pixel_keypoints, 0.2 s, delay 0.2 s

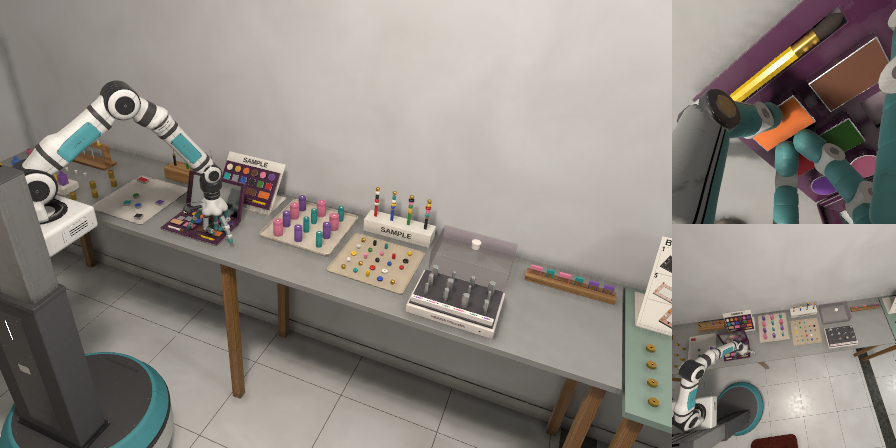R -461 23 2102, -4 84 55, 44 -48 76, 18, tips 0 -16 145, 100 -32 140, 7 15 145, -9 16 145, -90 -30 145. Base. Camera 1219, 4 -84 -55

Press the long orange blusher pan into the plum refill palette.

R377470501377511504381507499t500505498i501500499m500495498r501495498l498500499 B500500500
